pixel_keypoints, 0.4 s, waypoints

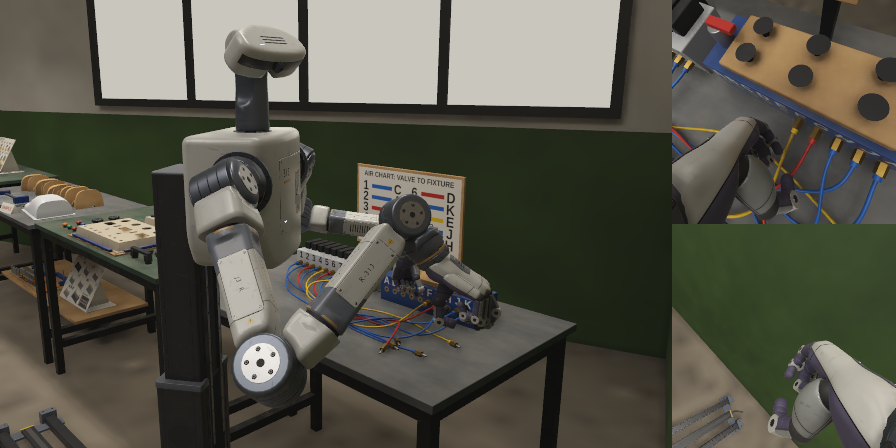R 216 181 1046, 0 98 22, 98 5 -19, 16, tips 17 25 106, 17 69 108, 6 44 74, -10 41 66, -22 40 60. L 255 222 1903, 32 92 -23, 15 -29 -95, 16, tips 17 -25 106, 17 -69 108, 6 -44 74, -10 -40 66, -22 -39 59. Base. Camera 728, 0 -97 -22

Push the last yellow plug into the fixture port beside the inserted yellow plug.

R630555501614656501638659500t500499500i500501500m500500499r500500499l500500500 L582561471589620472591619478t500501500i500500500m500500499r500500500l500500500 B500500500
